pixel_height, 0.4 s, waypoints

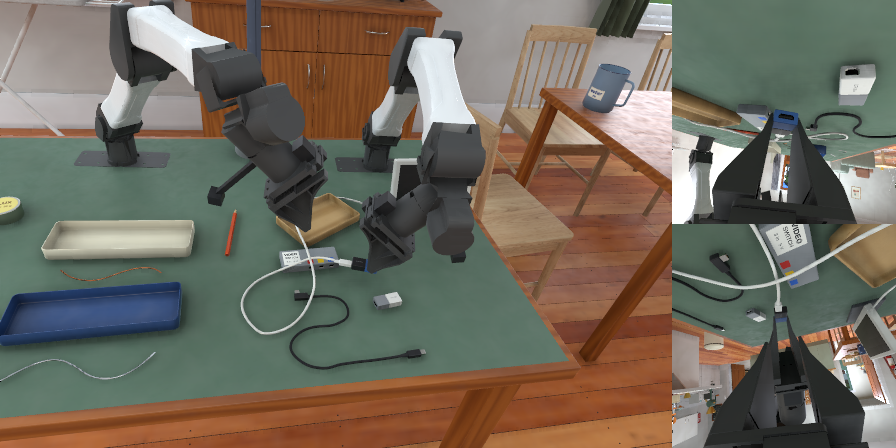R -11 436 567, 68 73 5, -5 -2 100, 29. L 115 516 561, -63 77 9, -12 2 -99, 21. Camera 558, 6 61 79, 100 -9 0

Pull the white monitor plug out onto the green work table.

R315219124498499489500 L371237089500485512490
